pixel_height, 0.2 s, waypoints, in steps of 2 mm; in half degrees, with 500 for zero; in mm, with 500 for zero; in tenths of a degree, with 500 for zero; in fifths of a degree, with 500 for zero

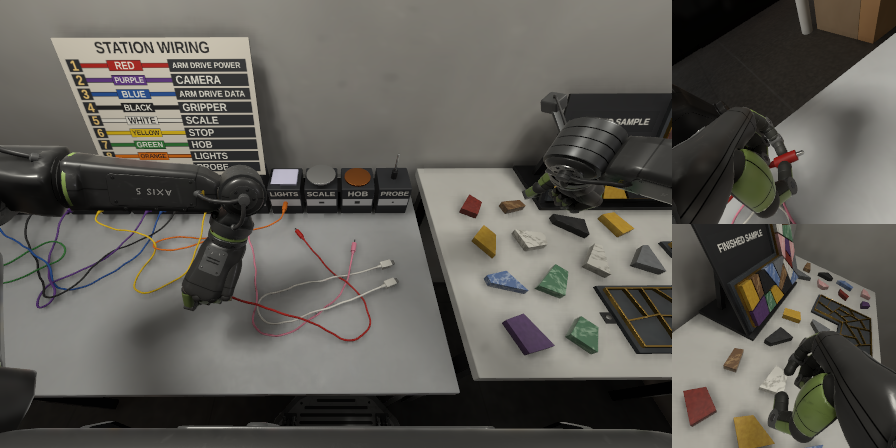R 420 391 384, -4 94 34, 100 1 9, 11, tips 17 28 106, 18 65 108, 7 43 74, -10 40 66, -22 39 59. L -238 468 213, -27 96 10, 28 -2 96, 0, tips 18 -36 106, 19 -57 108, 7 -44 63, -10 -41 57, -22 -41 52. Base. Head 0 51. Camera 1416, 0 78 62, 100 0 0

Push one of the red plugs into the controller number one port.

R540195512500501500500t500501500i501500500m500500500r500500499l501500499 L195337447499483500500t502485491i502515490m500499500r500499499l500499499 B500500500 E501500
